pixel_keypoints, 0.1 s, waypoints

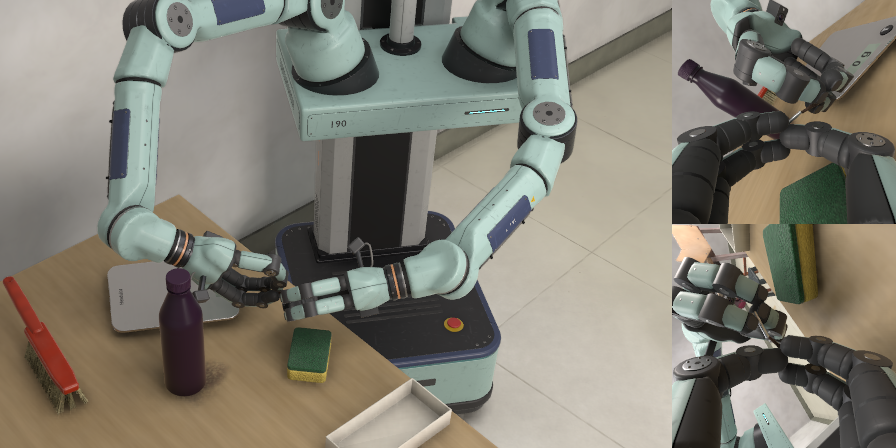R -95 110 1906, 85 36 39, -52 41 75, 0, tips 0 -8 158, 15 6 159, -15 6 159. L -87 138 1861, -97 22 3, 5 9 99, 0, tips 0 8 157, 15 -5 159, -15 -5 159. Camera 1390, 4 -77 -64

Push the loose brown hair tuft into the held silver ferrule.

R382558500446591500441598500t500502500i500499499m500499499 L517599500448623500446622500t500497497i500503499m500503498
